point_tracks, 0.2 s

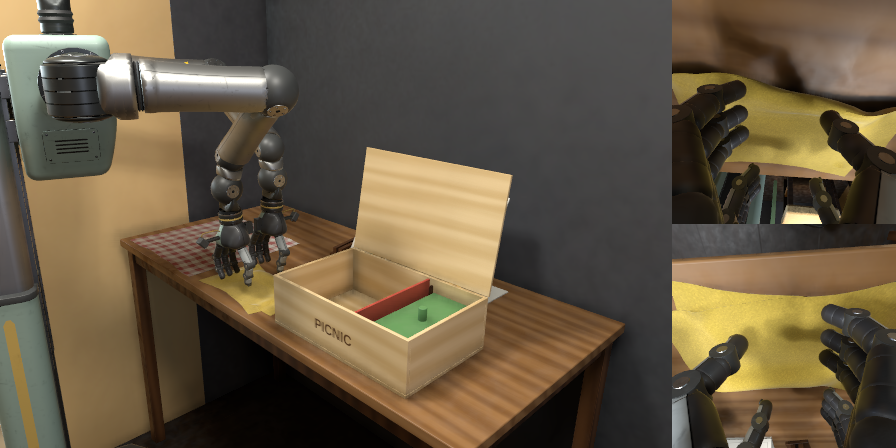R -252 130 1431, 5 93 36, -69 -23 68, 65, tips 0 -42 145, 23 40 147, 0 40 146, -23 40 147. L -178 104 1510, -6 96 29, 69 25 -68, 65, tips 0 42 145, 23 -40 147, 0 -40 146, -23 -40 147. Base. Camera 1437, 0 -95 -32
0: (231.7, 230.6, 1.387)
1: (246.8, 278.6, 1.402)
2: (228.0, 269.0, 1.460)
3: (0.000, -0.042, 0.145)
4: (0.023, 0.040, 0.147)
5: (0.000, 0.040, 0.146)
6: (-0.023, 0.040, 0.147)
10: (270.6, 218.9, 1.475)
11: (279.1, 266.0, 1.481)
12: (260.1, 256.8, 1.539)
13: (0.000, 0.042, 0.145)
14: (0.023, -0.040, 0.147)
15: (0.000, -0.040, 0.146)
16: (-0.023, -0.040, 0.147)
base: (0.000, 0.000, 0.000)

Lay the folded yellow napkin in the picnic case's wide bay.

0: (231.1, 230.7, 1.384)
1: (246.5, 278.9, 1.399)
2: (227.4, 269.1, 1.458)
4: (0.023, 0.041, 0.147)
5: (0.000, 0.041, 0.147)
6: (-0.023, 0.041, 0.147)
10: (270.2, 218.8, 1.472)
11: (278.8, 266.0, 1.478)
12: (259.7, 256.8, 1.536)
14: (0.023, -0.041, 0.147)
base: (-0.001, -0.001, 0.001)
